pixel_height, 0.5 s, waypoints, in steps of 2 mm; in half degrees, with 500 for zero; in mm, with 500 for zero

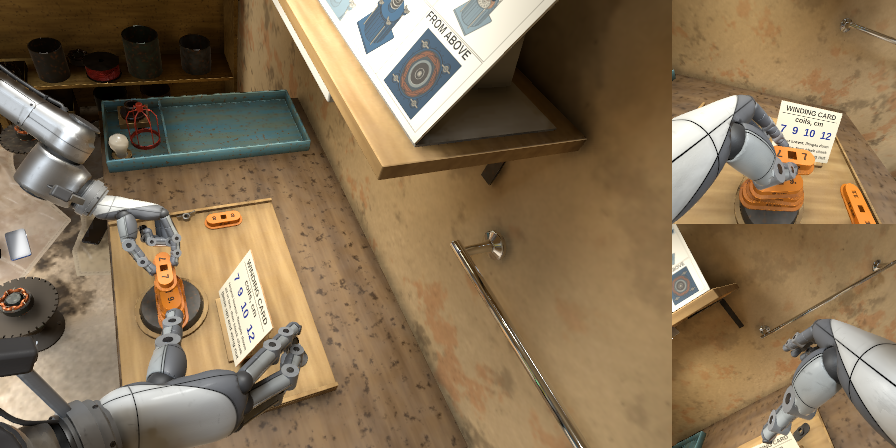R -31 425 201, 15 45 88, 99 -2 -16, 104, tips 9 -10 133, 25 112 135, 7 113 135, -11 113 131. L -191 701 444, 44 64 -63, -82 0 -57, 11, tips 15 -32 134, 16 -69 135, 7 -49 67, -11 -46 60. Camera 1674, 14 76 63, 98 -18 0

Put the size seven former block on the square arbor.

R231326624 L162267479500500500489t501478493i504521493m500500500r500501501
